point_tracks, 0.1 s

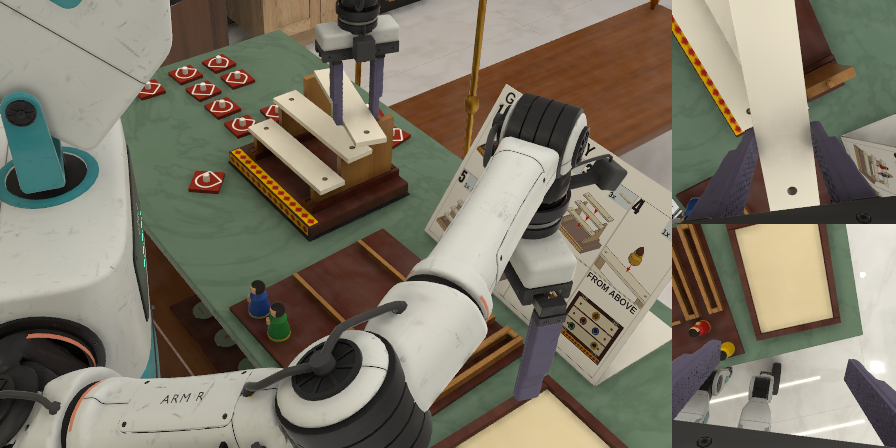R 176 119 857, 0 76 66, 23 64 -74, 128. L 34 -191 1388, 0 77 64, 96 -19 22, 53. Base. Camera 981, 0 -76 -65
0: (517.2, 252.7, 0.778)
1: (475.5, 286.8, 0.911)
2: (528.3, 390.4, 0.802)
10: (356.0, 49.3, 1.311)
11: (374.9, 109.0, 1.396)
12: (334.4, 115.6, 1.380)
base: (0.000, 0.000, 0.000)

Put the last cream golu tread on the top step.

0: (517.1, 252.5, 0.778)
1: (475.4, 286.7, 0.911)
2: (528.2, 390.2, 0.802)
10: (355.6, 29.9, 1.350)
11: (370.0, 87.3, 1.439)
12: (338.7, 96.3, 1.417)
